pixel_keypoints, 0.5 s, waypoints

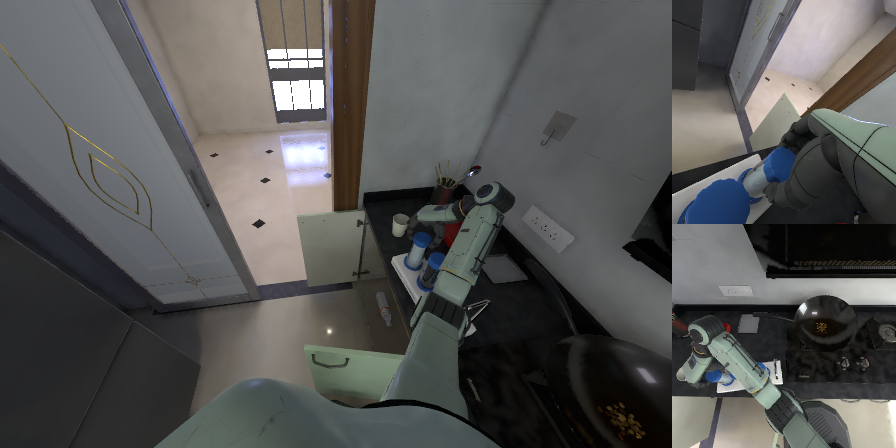R 305 53 790, 0 72 69, -75 -46 48, 51, tips 20 20 149, 31 90 150, 8 90 150, -13 48 79. Base. Camera 766, 0 -72 -69

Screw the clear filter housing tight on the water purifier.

R595483501588529497581513504t500516498i499491498m500491498r500501493 B500500500
